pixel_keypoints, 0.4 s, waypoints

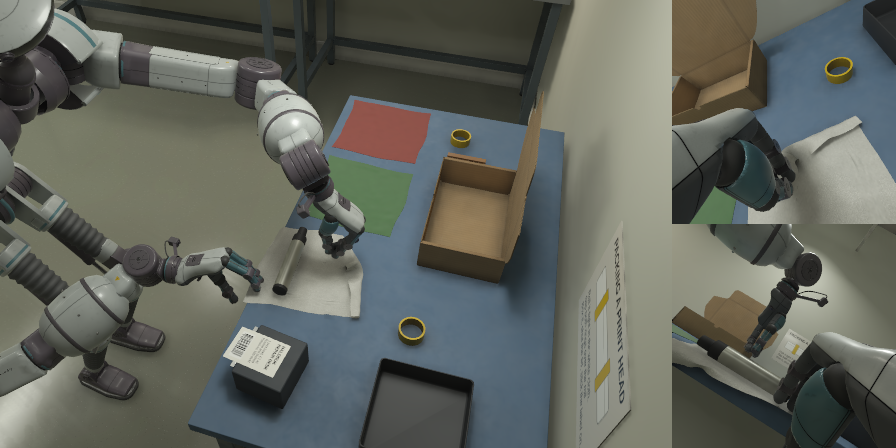R -197 139 1345, 78 50 37, 60 -46 -65, 76, tips 13 -27 146, 30 69 155, 5 70 155. L -6 59 1335, -25 67 70, -97 -13 -22, 0, tips 20 -51 153, 30 -65 155, 6 -63 154. Base. Camera 1939, 0 -68 -74

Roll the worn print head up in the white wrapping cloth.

R372550500407597498426574502t500500500i501498499m500499500 L506487524488537523497538523t501499499i501502499m500500500 B500500500
